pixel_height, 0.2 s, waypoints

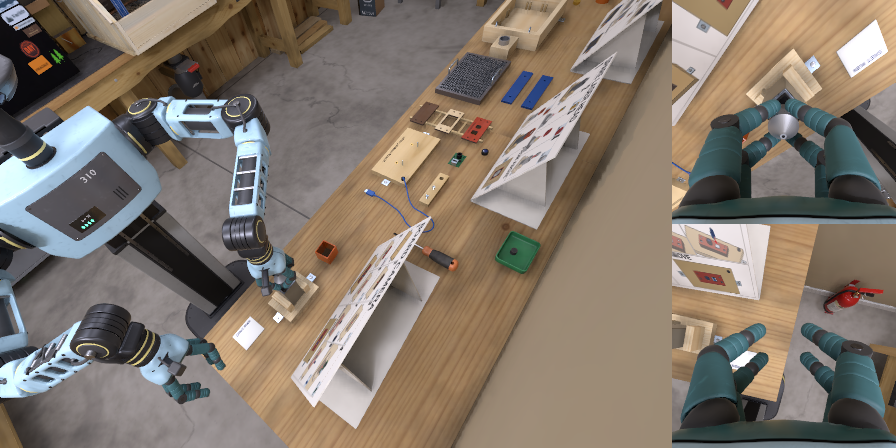R -388 668 113, 38 91 -17, -42 0 -91, 36, tips 19 -26 131, 19 26 131, -19 26 131, -19 -26 131. L -276 732 343, 0 100 0, -98 0 -18, 3, tips 20 8 130, 19 -11 130, -19 -9 130, -19 7 130. Base. Camera 861, -15 82 55, 98 18 0

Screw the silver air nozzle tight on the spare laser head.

R206374193500500500501t500500499i500500499m500500500r500499500 L280278130500568500497t499491496i501518491m500515492r501484492 B500500500
